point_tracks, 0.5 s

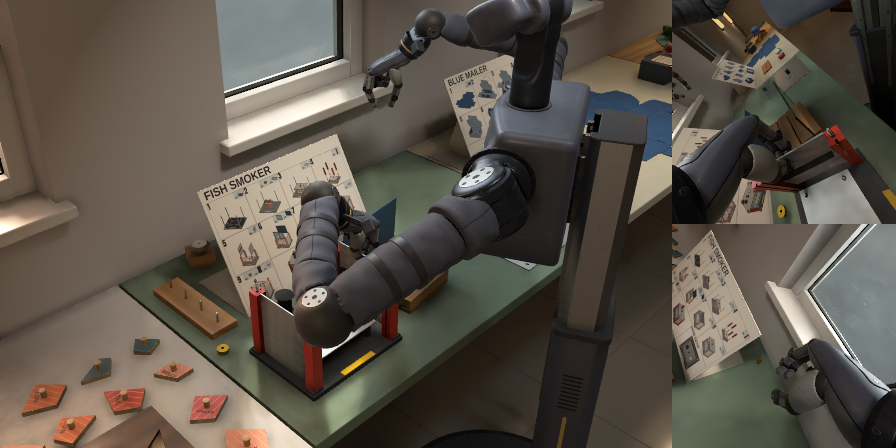R 118 -306 1880, 1 85 53, -98 -9 16, 22, tips 15 28 125, 24 65 125, 6 66 126, -10 40 66, -22 39 60. L 57 71 1568, 2 81 59, -67 45 -59, 0, tips 15 -40 124, 24 -52 126, 6 -54 125, -10 -43 56, -22 -41 51. Base. Camera 1062, -1 -85 -53
0: (383.5, 54.0, 1.817)
1: (390.7, 101.0, 1.877)
2: (374.0, 100.0, 1.883)
3: (0.015, 0.028, 0.125)
4: (0.024, 0.065, 0.125)
5: (0.006, 0.066, 0.126)
6: (-0.010, 0.040, 0.066)
7: (-0.022, 0.039, 0.060)
10: (362.1, 210.1, 1.498)
11: (359.2, 259.5, 1.563)
12: (365.4, 254.9, 1.574)
13: (0.015, -0.040, 0.124)
14: (0.024, -0.052, 0.126)
15: (0.006, -0.054, 0.125)
16: (-0.010, -0.043, 0.056)
17: (-0.022, -0.041, 0.051)
base: (0.000, 0.000, 0.000)

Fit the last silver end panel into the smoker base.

0: (383.8, 54.0, 1.816)
1: (390.8, 101.0, 1.877)
2: (374.1, 99.9, 1.883)
4: (0.024, 0.066, 0.126)
5: (0.006, 0.065, 0.125)
7: (-0.021, 0.039, 0.059)
10: (362.4, 219.2, 1.509)
11: (359.3, 267.8, 1.574)
12: (365.5, 263.1, 1.585)
13: (0.015, -0.044, 0.123)
14: (0.024, -0.050, 0.124)
15: (0.006, -0.052, 0.124)
16: (-0.010, -0.043, 0.055)
17: (-0.021, -0.041, 0.051)
